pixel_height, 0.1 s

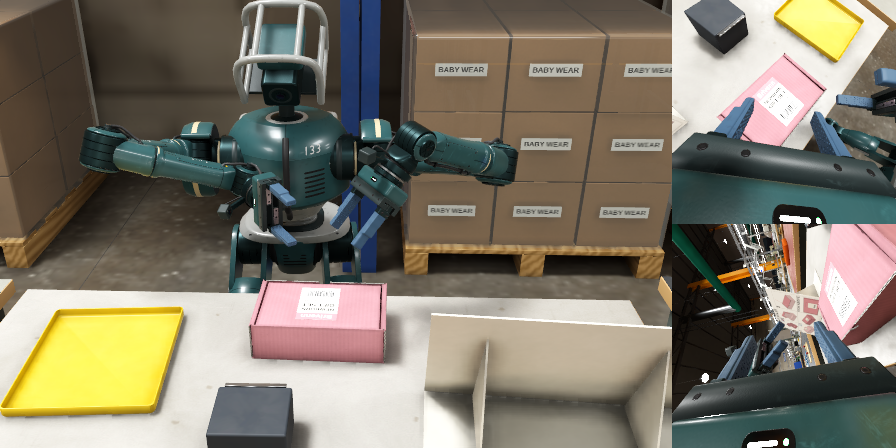R -99 630 1254, 51 5 -86, -2 100 4, 80. L 15 613 1176, -61 74 -30, -44 0 90, 80. Base. Camera 827, -1 45 89, 100 1 0

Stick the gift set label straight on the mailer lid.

done
